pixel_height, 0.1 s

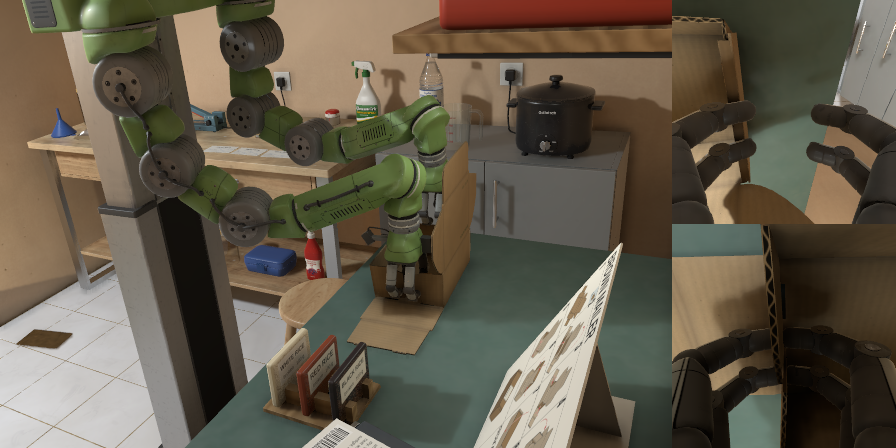R 89 654 1083, 2 100 -1, 42 0 91, 0, tips 18 -8 130, 18 6 130, -18 7 131, -18 -8 130. L 190 584 1306, 14 97 20, 41 -24 88, 42, tips 19 28 130, 18 -30 134, -18 -32 134, -18 28 131. Base. Camera 672, -4 41 91, 100 9 0

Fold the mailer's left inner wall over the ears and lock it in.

R410295015500500501500t500512491i500482485m500481487r500519488 L442219077504499498511t500498500i500487504m500487503r500498500 B500500500
